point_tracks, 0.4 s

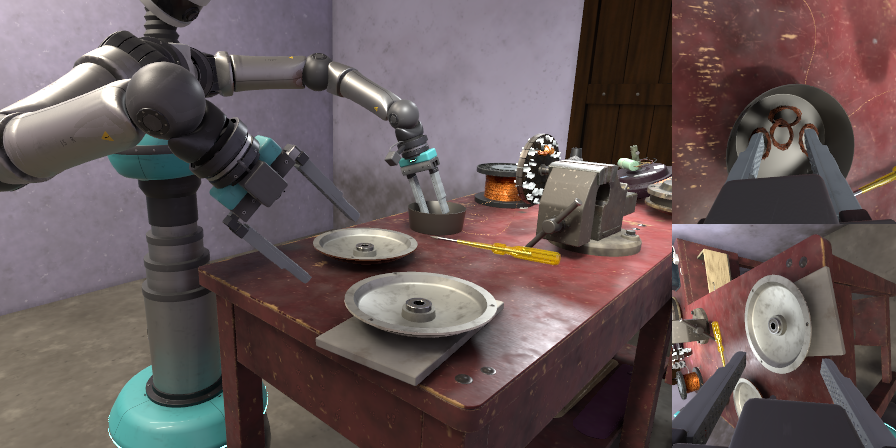R -13 21 569, 63 59 52, -62 77 -13, 80. L 229 -33 1140, 34 92 19, 71 -12 -70, 43. Camera 313, 0 -96 -27
0: (249.4, 175.2, 0.508)
1: (349.9, 207.8, 0.576)
2: (296.2, 274.9, 0.563)
10: (417.5, 160.2, 1.117)
11: (445.2, 207.0, 1.118)
12: (422.2, 210.8, 1.162)

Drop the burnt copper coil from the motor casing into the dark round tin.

0: (249.6, 175.2, 0.507)
1: (350.0, 207.8, 0.576)
2: (296.2, 274.9, 0.563)
10: (417.8, 140.1, 1.105)
11: (447.7, 187.2, 1.102)
12: (420.4, 192.5, 1.153)
